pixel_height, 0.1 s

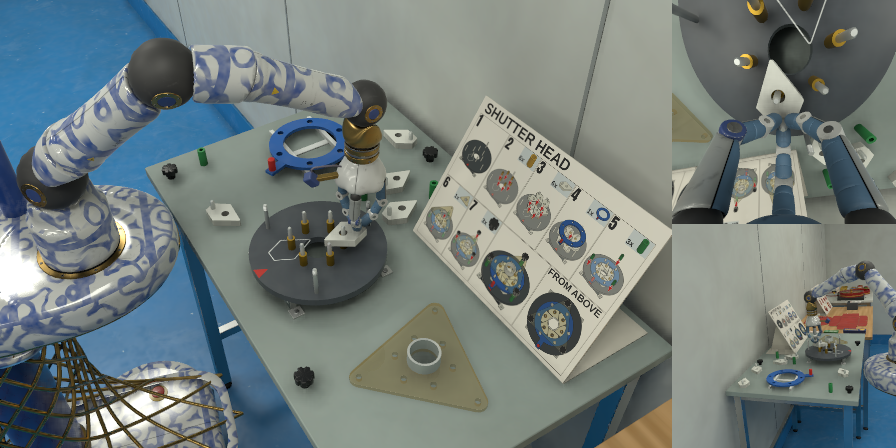R 3 900 957, -6 100 -3, 23 4 97, 5, tips 0 -11 146, 8 5 146, -9 4 146. Base. Camera 994, -3 69 73, 100 4 0

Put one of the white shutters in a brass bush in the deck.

R358222086500500500495t500510495i487492492m511492493 B500500500
